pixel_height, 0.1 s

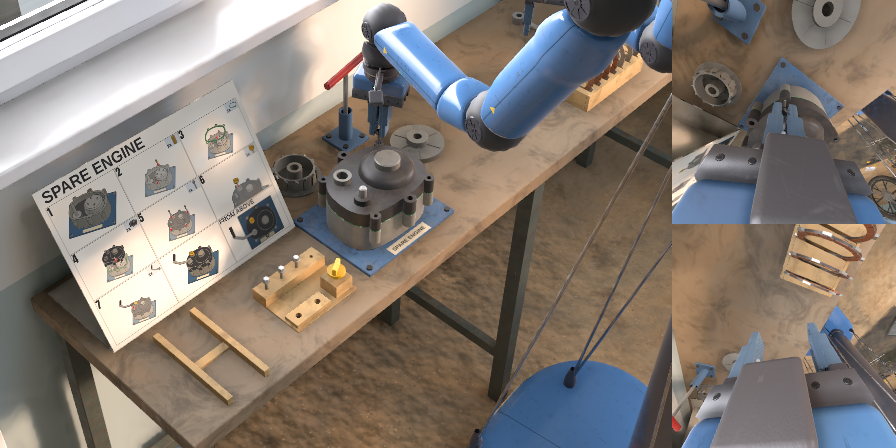R 417 1215 1813, 0 100 0, 97 0 -25, 64. L 77 1262 1564, -1 100 -1, 94 1 -33, 9. Base. Camera 1402, 0 70 72, 100 0 0

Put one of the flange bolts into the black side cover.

R545029187 L378133123500500500491 B500500500
